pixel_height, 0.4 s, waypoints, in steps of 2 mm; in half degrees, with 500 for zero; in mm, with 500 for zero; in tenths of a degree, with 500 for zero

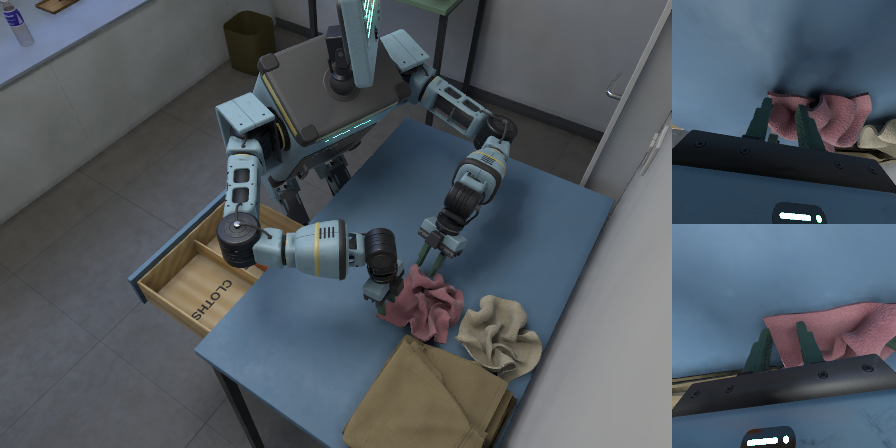R 95 1126 665, 11 99 -8, 56 0 83, 34. L 204 1127 773, -37 86 -34, 67 -1 -74, 33. Base. Camera 1962, -2 77 63, 100 3 0

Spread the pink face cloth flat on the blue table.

R386304417501502500501 L425267417500500500500 B500500500
